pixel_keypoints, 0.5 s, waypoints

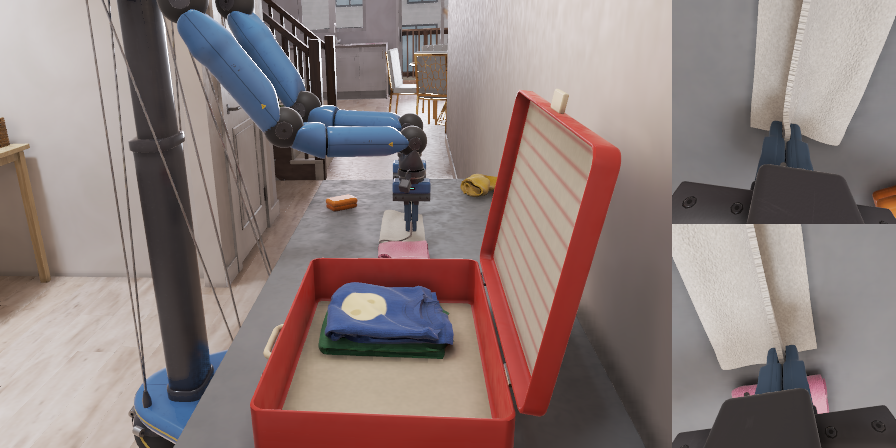R 196 4 1576, 3 95 33, 99 1 -12, 6. L 215 -65 1778, 3 94 33, -99 -1 12, 6. Base. Camera 574, -4 -95 -32

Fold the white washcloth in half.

R578444502573509502579509503 L576415502571473502577474503 B500500500
